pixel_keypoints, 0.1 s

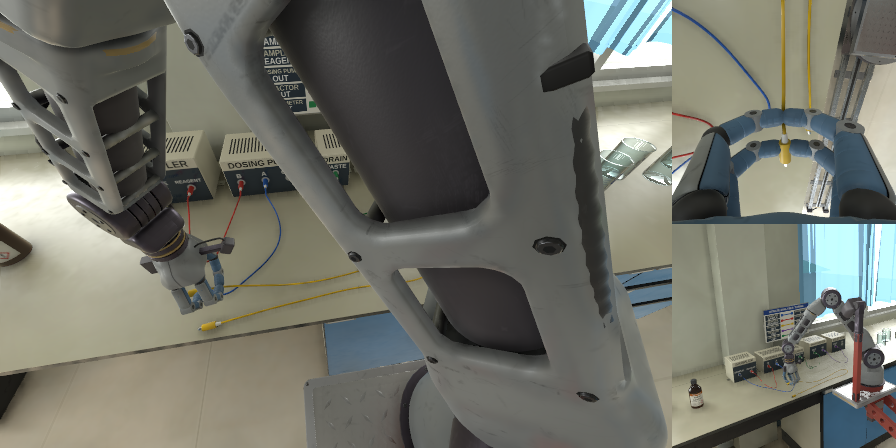R -249 133 509, 6 65 75, 26 72 -64, 0, tips 19 -6 132, 18 6 132, -18 12 129, -18 -11 130. Base. Head -9 49. Camera 538, 0 -66 -75

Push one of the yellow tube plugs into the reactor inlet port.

R352544496381587499380600500t500526474i500464460m500467469r500534469 B500500500
